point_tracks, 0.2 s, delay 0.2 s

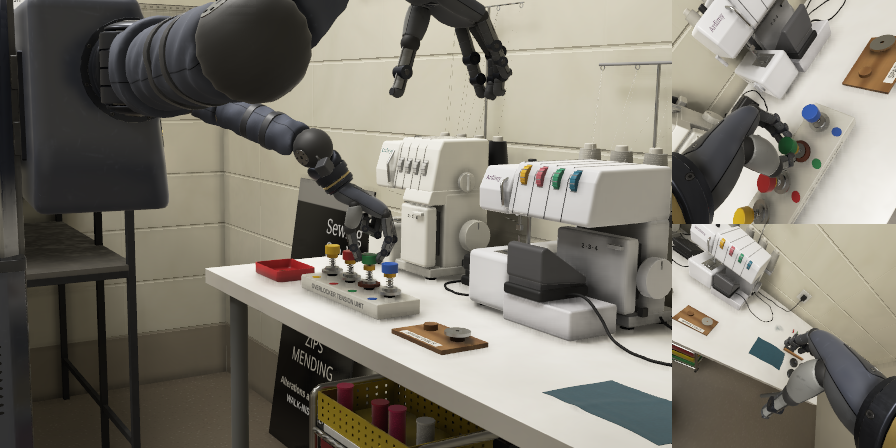R 123 -158 1026, -1 99 15, 91 -6 42, 96, tips 15 -12 123, 21 106 124, 4 106 125, -13 107 122, -28 104 102. L 61 57 1633, -1 99 14, -100 -1 -4, 21, tips 15 -29 124, 24 -65 125, 6 -65 125, -10 -43 56, -22 -42 51. Base. Camera 1134, 1 -99 -15
0: (444.0, -19.8, 1.009)
1: (397.5, 86.2, 1.002)
2: (483.3, 87.0, 1.050)
3: (0.015, -0.012, 0.123)
4: (0.021, 0.106, 0.124)
5: (0.004, 0.106, 0.125)
6: (-0.013, 0.107, 0.122)
7: (-0.028, 0.104, 0.102)
10: (369.0, 189.3, 1.616)
11: (356.8, 253.9, 1.633)
12: (379.0, 254.0, 1.634)
13: (0.015, -0.029, 0.124)
14: (0.024, -0.065, 0.125)
15: (0.006, -0.065, 0.125)
16: (-0.010, -0.043, 0.056)
17: (-0.022, -0.042, 0.051)
base: (0.000, 0.000, 0.000)

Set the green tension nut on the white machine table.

0: (444.3, -19.8, 1.008)
1: (397.9, 86.3, 1.002)
2: (483.7, 87.1, 1.050)
10: (369.4, 188.8, 1.616)
11: (363.4, 254.3, 1.625)
12: (373.4, 252.6, 1.643)
13: (0.016, -0.042, 0.121)
14: (0.023, -0.059, 0.123)
15: (0.006, -0.060, 0.123)
base: (0.000, 0.000, -0.001)
